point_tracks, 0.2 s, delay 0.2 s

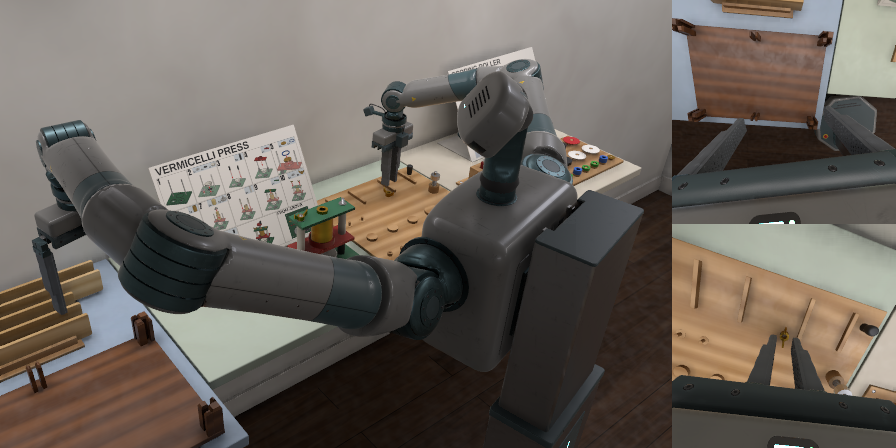R 157 -132 2029, -3 83 55, 69 -39 62, 24. L -401 102 1158, -2 83 55, 64 -41 65, 128. Base. Camera 1080, 3 -83 -56
0: (391.3, 141.4, 1.962)
1: (383.4, 180.7, 2.015)
2: (393.1, 175.4, 2.043)
10: (83.2, 224.6, 1.091)
11: (132.5, 264.1, 1.206)
12: (56.2, 305.6, 1.110)
base: (0.000, 0.000, 0.000)

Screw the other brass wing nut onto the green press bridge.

0: (390.9, 150.0, 1.978)
1: (383.2, 188.7, 2.031)
2: (392.7, 183.5, 2.058)
10: (83.3, 224.6, 1.091)
11: (132.5, 264.1, 1.206)
12: (56.2, 305.6, 1.110)
